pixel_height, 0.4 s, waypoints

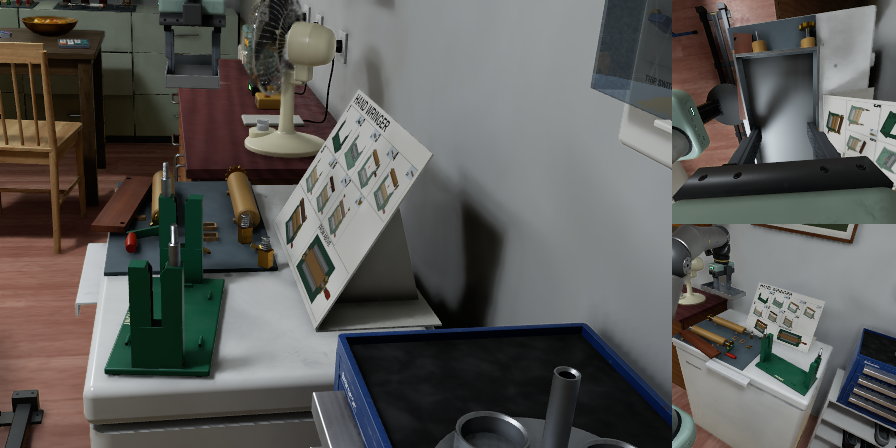R -235 267 1438, 0 100 0, 99 0 16, 64. Base. Camera 563, 2 36 93, 100 -6 0

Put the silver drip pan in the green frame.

R181080295499502500504 B500500500
